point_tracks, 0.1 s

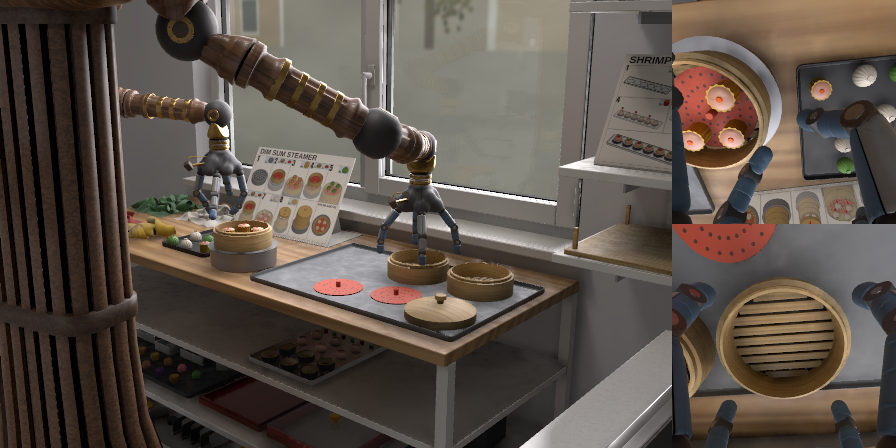R 227 66 2116, 0 97 24, 2 -24 97, 186, tips 0 -103 179, 103 0 179, 0 103 179, -103 0 179. L -341 -45 2301, 1 97 25, -100 0 4, 46, tips 0 33 179, 141 0 162, 0 -33 179, -147 0 157. Base. Camera 670, 0 -97 -25
0: (418.8, 204.4, 2.087)
1: (420.8, 257.9, 2.016)
2: (414.6, 237.2, 2.216)
3: (0.000, -0.103, 0.179)
4: (0.103, 0.000, 0.179)
5: (0.000, 0.103, 0.179)
6: (-0.103, 0.000, 0.179)
10: (219.2, 168.3, 2.271)
11: (209.9, 207.9, 2.302)
12: (231.9, 208.0, 2.300)
13: (0.000, 0.033, 0.179)
14: (0.141, 0.000, 0.162)
15: (0.000, -0.033, 0.179)
16: (-0.147, 0.000, 0.157)
base: (0.000, 0.000, 0.000)

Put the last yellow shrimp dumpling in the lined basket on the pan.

0: (419.0, 204.5, 2.087)
1: (421.0, 258.0, 2.016)
2: (414.8, 237.4, 2.216)
10: (210.7, 179.3, 2.294)
11: (201.7, 218.2, 2.326)
12: (223.4, 218.3, 2.324)
14: (0.146, 0.000, 0.158)
16: (-0.146, 0.000, 0.158)
